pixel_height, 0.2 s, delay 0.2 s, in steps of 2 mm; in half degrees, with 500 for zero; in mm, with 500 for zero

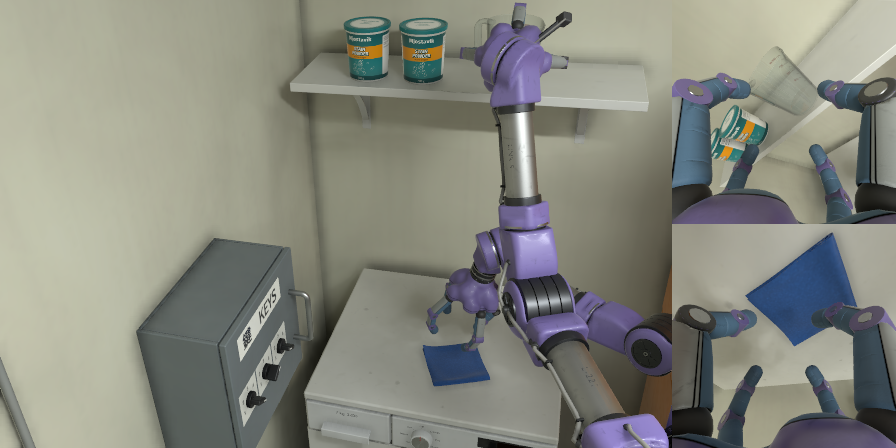R 238 1147 1397, -27 95 15, -93 -22 -29, 100, tips 0 -60 179, 60 0 179, 0 60 179, -60 0 179. L 324 455 1377, 22 26 94, 97 7 -24, 118, tips 0 69 179, 69 0 179, 0 -68 179, -69 0 179. Camera 2087, -3 51 86, 100 6 0

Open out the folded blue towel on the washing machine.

R456325470500500500501t500500500i500500501m500500501r500500501 L511062815499500500501t500500500i500499501m500499500r500500500
